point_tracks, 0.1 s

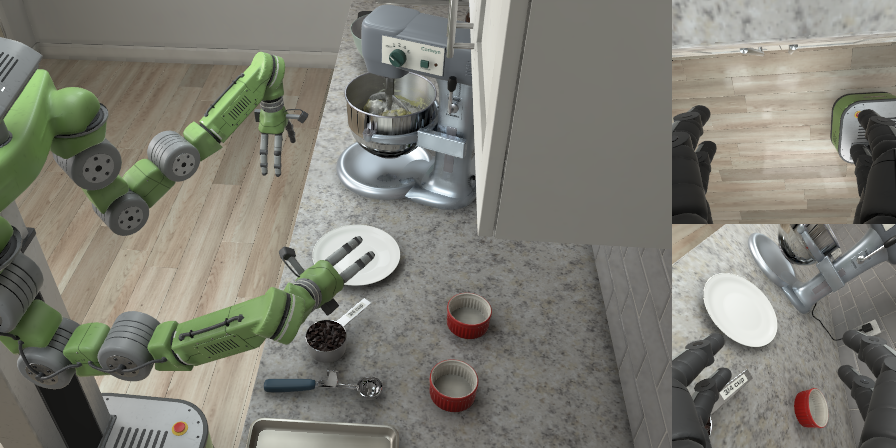R 11 82 1365, 41 -26 87, 66 -57 -48, 105, tips 18 -61 147, 18 60 147, -18 60 147, -18 -60 147. L -152 -186 1895, 6 74 67, -21 66 -72, 126, tips 18 74 147, 18 -74 147, -18 -74 147, -18 74 147. Camera 1136, -3 -75 -66
0: (313.5, 287.0, 1.260)
1: (319.5, 283.0, 1.395)
2: (362.8, 247.4, 1.335)
3: (0.018, -0.061, 0.147)
4: (0.018, 0.060, 0.147)
5: (-0.018, 0.060, 0.147)
6: (-0.018, -0.060, 0.147)
10: (272.7, 115.2, 1.815)
11: (270.4, 169.9, 1.842)
12: (285.1, 137.5, 1.947)
13: (0.018, 0.074, 0.147)
14: (0.018, -0.074, 0.147)
15: (-0.018, -0.074, 0.147)
16: (-0.018, 0.074, 0.147)

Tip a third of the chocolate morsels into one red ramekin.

0: (312.8, 296.9, 1.247)
1: (310.1, 300.0, 1.380)
2: (362.9, 270.1, 1.338)
3: (0.018, -0.061, 0.146)
4: (0.018, 0.061, 0.147)
5: (-0.018, 0.061, 0.147)
6: (-0.018, -0.061, 0.147)
10: (272.6, 115.3, 1.815)
11: (270.3, 169.9, 1.842)
12: (285.1, 137.5, 1.947)
